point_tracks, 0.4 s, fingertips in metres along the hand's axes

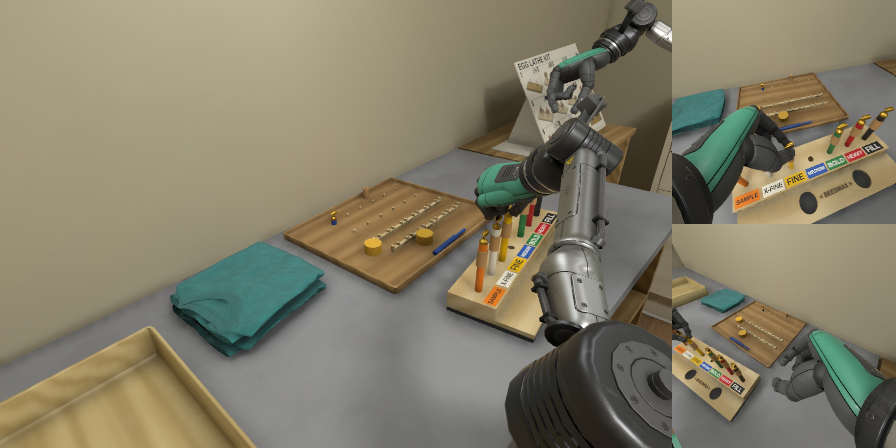R 485 -248 916, -21 98 -5, -89 -17 43, 11, tips 15 29 125, 15 65 126, 6 43 74, -10 41 66, -21 39 59. L 288 -24 723, 35 54 76, 77 29 -56, 0, tips 17 -38 124, 16 -54 125, 7 -45 63, -10 -43 56, -22 -42 51. Base. Camera 489, -7 -87 -48
0: (574.2, 51.9, 0.922)
1: (572.3, 106.5, 0.910)
2: (556.1, 105.8, 0.923)
3 thumb: (0.015, 0.029, 0.125)
4 index: (0.015, 0.065, 0.126)
5 middle: (0.006, 0.043, 0.074)
6 ring: (-0.010, 0.041, 0.066)
7 little: (-0.021, 0.039, 0.059)
10: (502.9, 162.2, 0.631)
11: (513.0, 210.2, 0.718)
12: (501.1, 207.0, 0.729)
13 thumb: (0.017, -0.038, 0.124)
14 index: (0.016, -0.054, 0.125)
15 middle: (0.007, -0.045, 0.063)
16 ring: (-0.010, -0.043, 0.056)
17 little: (-0.022, -0.042, 0.051)
base: (0.000, 0.000, 0.000)

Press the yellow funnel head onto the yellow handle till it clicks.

0: (573.4, 52.2, 0.924)
1: (571.5, 106.7, 0.911)
2: (555.4, 106.0, 0.924)
4 index: (0.014, 0.066, 0.125)
6 ring: (-0.010, 0.041, 0.065)
10: (501.1, 170.6, 0.640)
11: (511.6, 217.7, 0.726)
12: (499.8, 214.5, 0.737)
13 thumb: (0.015, -0.044, 0.122)
14 index: (0.017, -0.048, 0.123)
15 middle: (0.007, -0.044, 0.066)
16 ring: (-0.011, -0.042, 0.059)
17 little: (-0.021, -0.041, 0.053)
